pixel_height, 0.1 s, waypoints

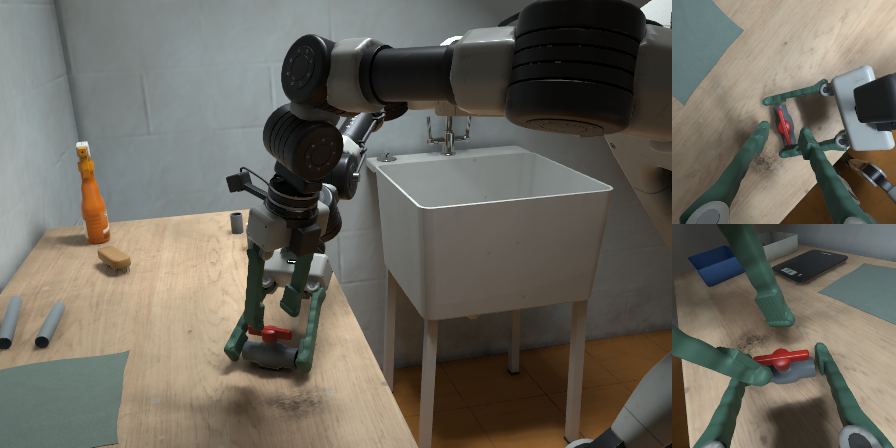R -113 459 761, -28 56 -78, -94 0 33, 94. L -102 390 763, -23 96 16, 72 5 69, 46. Camera 483, -1 33 94, 100 4 0

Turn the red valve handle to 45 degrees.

R267353024500500500476 L270317078500501500500
